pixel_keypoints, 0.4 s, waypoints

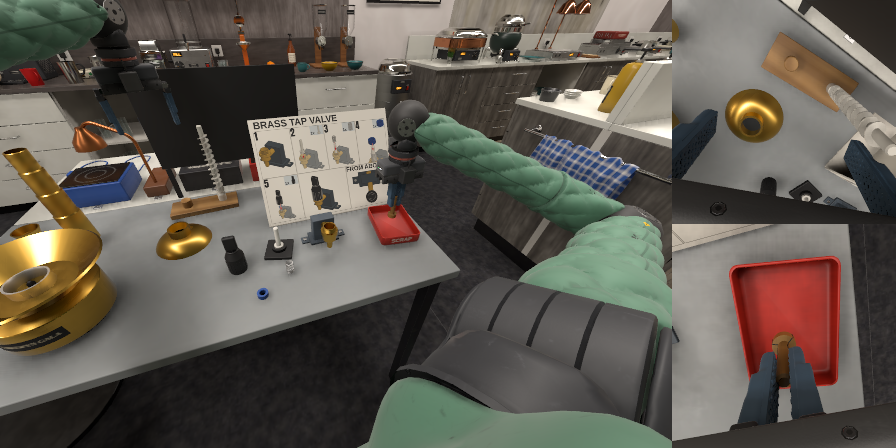R 159 -63 680, 0 78 63, 95 -20 25, 11. L -457 -245 609, 0 78 63, 77 -40 50, 110. Camera 476, 0 -78 -63

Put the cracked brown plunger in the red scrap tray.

R564404502554466504560464500 L288264501342342501282358501
